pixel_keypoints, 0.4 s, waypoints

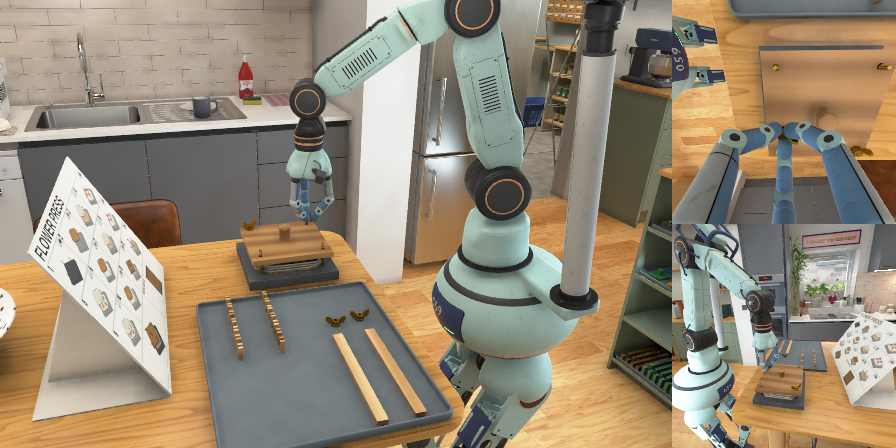R -58 -21 1229, -1 92 40, -97 -10 20, 7, tips 0 -11 147, 8 4 146, -13 8 147. Base. Camera 1545, 2 -91 -40

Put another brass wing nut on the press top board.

R469394543474471543466470542t500505498i494497497m509494496 B500500500
